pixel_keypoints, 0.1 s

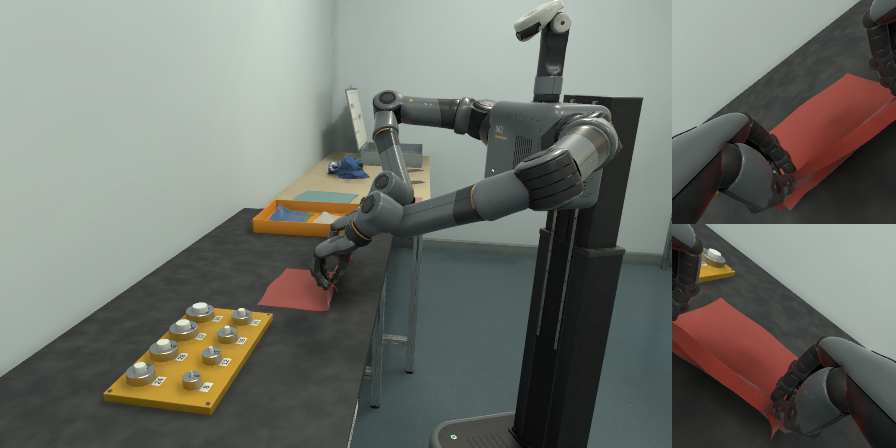R 19 85 1338, -8 97 21, -99 -10 9, 0, tips 17 41 122, 24 53 124, 6 54 123, -13 49 121. L -11 133 1173, -5 93 36, 97 13 -22, 0, tips 17 -43 122, 24 -56 124, 6 -54 123, -13 -52 121. Base. Camera 523, 2 -96 -28

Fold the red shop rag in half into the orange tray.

R509478500509543500501542500t503521491i499487495m500494497r500500500 L497509499497580499489578499t503481491i499513495m500505498r500500500 B500500500
